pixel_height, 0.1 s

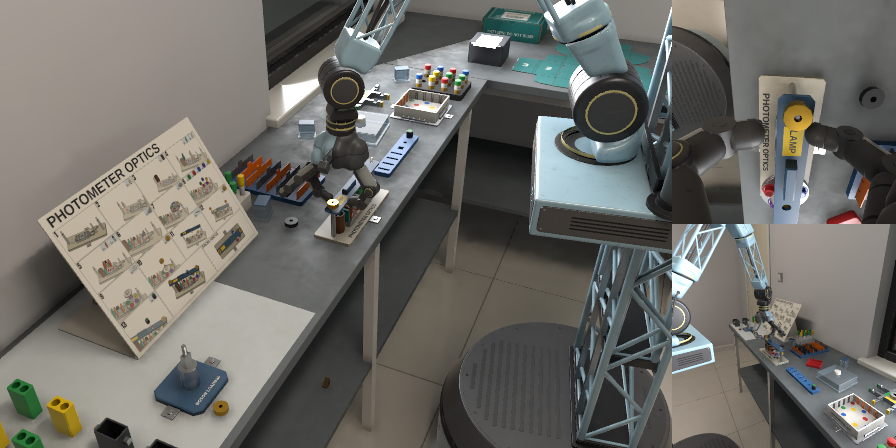R 0 796 1211, -1 100 0, -91 -1 42, 34, tips 0 -29 158, 30 125 157, 0 29 161, -30 124 157. Base. Camera 888, -1 58 82, 100 1 0

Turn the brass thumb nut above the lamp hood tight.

R327201091500500500498t500500500i500500500m500497499r500499501 B500500500
